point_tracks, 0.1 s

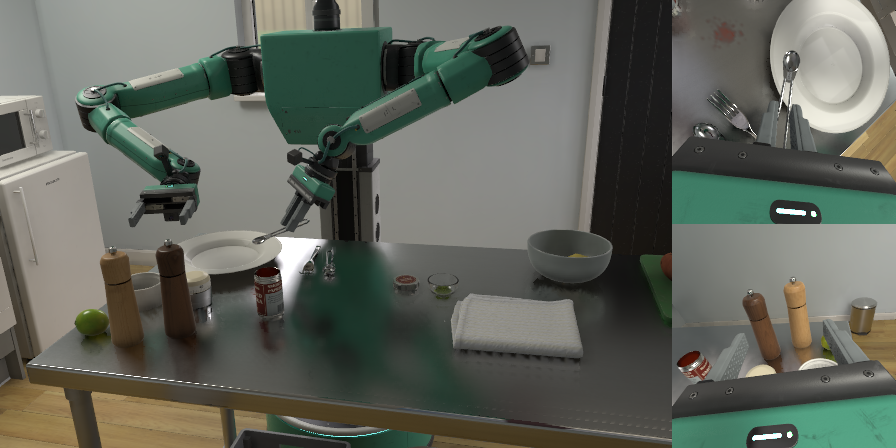R -351 -10 1227, -1 45 -89, -100 5 4, 90. L -103 -1 1370, -51 84 19, -50 -47 73, 15. Camera 549, -4 -94 -33
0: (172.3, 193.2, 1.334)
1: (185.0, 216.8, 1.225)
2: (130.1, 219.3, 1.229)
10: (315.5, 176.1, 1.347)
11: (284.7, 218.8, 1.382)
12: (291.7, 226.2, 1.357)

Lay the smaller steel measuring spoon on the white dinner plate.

0: (152.1, 183.9, 1.339)
1: (162.8, 206.6, 1.230)
2: (108.2, 209.0, 1.234)
10: (293.9, 187.7, 1.367)
11: (261.9, 227.7, 1.401)
12: (263.0, 231.5, 1.383)
